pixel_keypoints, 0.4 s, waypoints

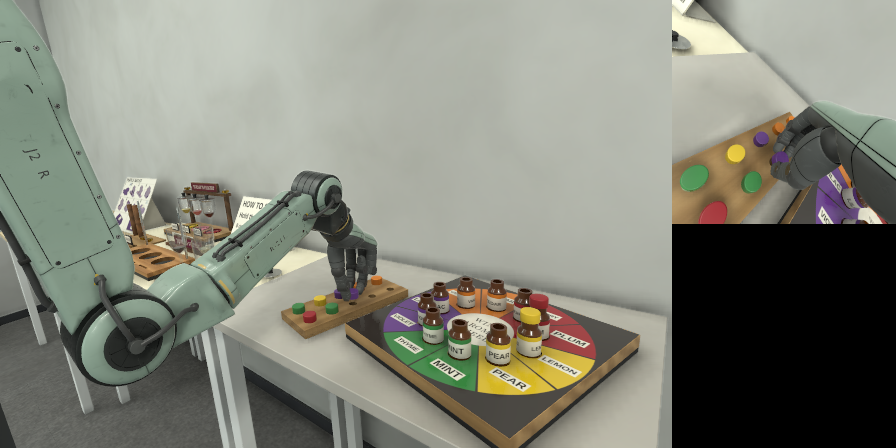R 33 138 793, 8 97 24, 51 -25 82, 16, tips 20 36 149, 32 69 150, 9 73 150, -14 50 70. Base. Camera 384, -8 -97 -24

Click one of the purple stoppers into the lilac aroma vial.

R536476447537563457542559442t503536486i496484494m498482491r500501498
